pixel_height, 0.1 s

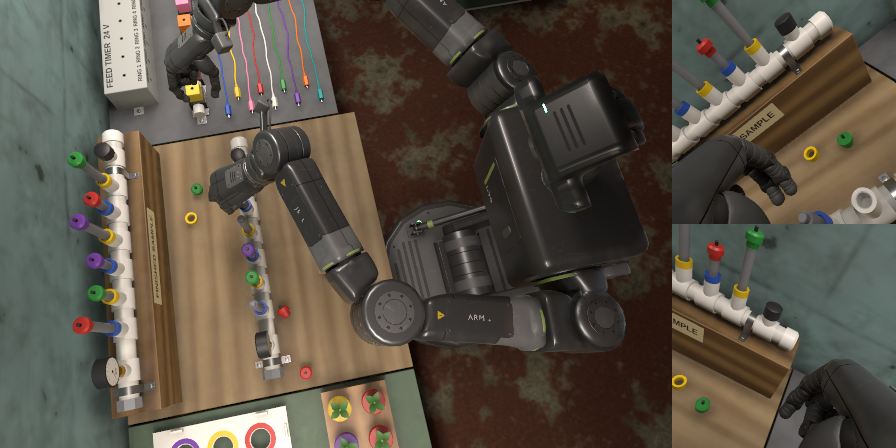R -267 779 490, 5 97 -24, -98 0 -18, 25, tips 16 19 124, 15 75 125, 6 44 74, -10 41 66, -21 39 59. L -190 845 306, -1 100 0, 98 0 19, 29, tips 15 -25 125, 24 -69 125, 7 -68 126, -10 -40 66, -22 -39 59. Base. Camera 991, 0 96 28, 100 0 0

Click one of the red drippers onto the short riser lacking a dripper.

R198093211t500500500m500500500r500500500l500499500 L238193147500500500492t500495500i500505500m500506500r500500500l500500500 B500500500
